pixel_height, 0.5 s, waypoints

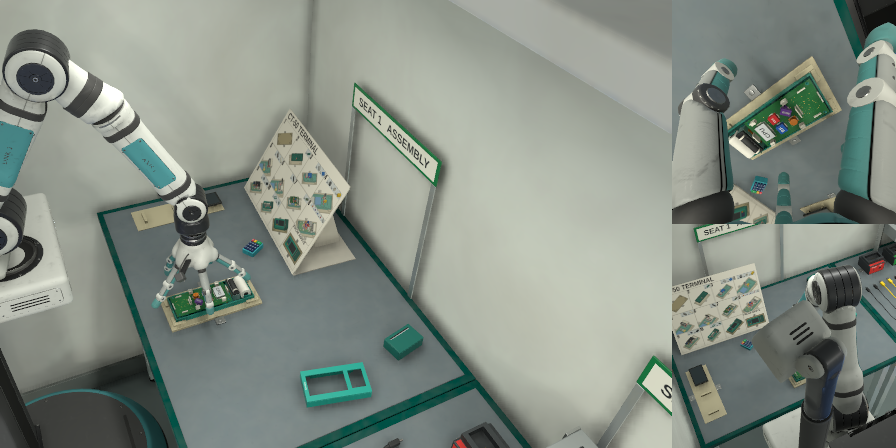R -258 1087 1047, 0 100 0, -46 0 89, 158, tips 0 -90 147, 111 -36 131, 53 72 147, -53 72 147, -112 -36 129. Base. Camera 1182, 5 64 77, 100 -7 0

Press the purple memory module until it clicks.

R197284093501513500489t500507500i502499499m495493500r505493500l500500500 B500500500
